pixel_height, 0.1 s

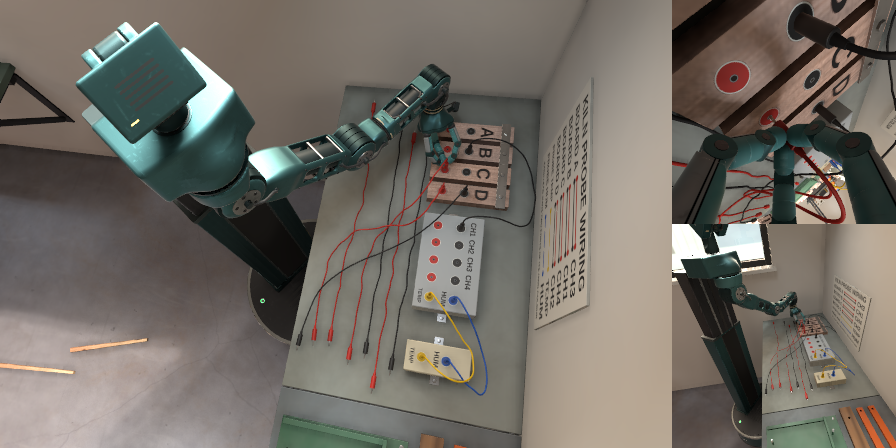R 138 1181 603, 22 71 -66, 24 -70 -67, 4, tips 0 -7 151, 10 6 150, -10 6 150. Base. Camera 1247, -13 93 34, 99 14 0

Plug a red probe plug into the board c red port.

R443160060500500500521t500501500i466480468m534480468 B500500500
